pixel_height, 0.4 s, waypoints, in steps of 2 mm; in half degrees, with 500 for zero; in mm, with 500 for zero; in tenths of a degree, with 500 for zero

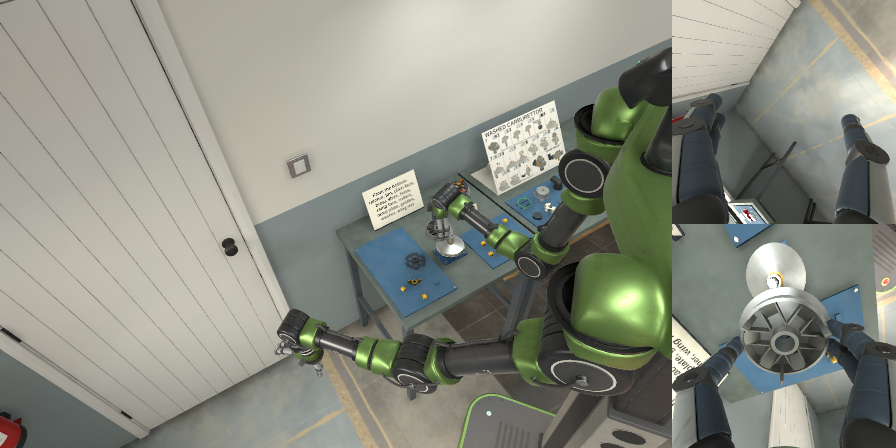R 217 1180 1089, -1 100 1, 12 1 -99, 87, tips 0 -52 146, 12 52 147, -12 52 146. L -297 1166 578, -43 88 20, 79 48 -38, 126, tips 0 75 145, 12 -74 147, -12 -74 147. Base. Camera 2184, -11 71 70, 99 15 0

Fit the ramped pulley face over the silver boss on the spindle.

R450223499499500499486t500515500i500488500m500487500 L298360509500500500500 B500500500
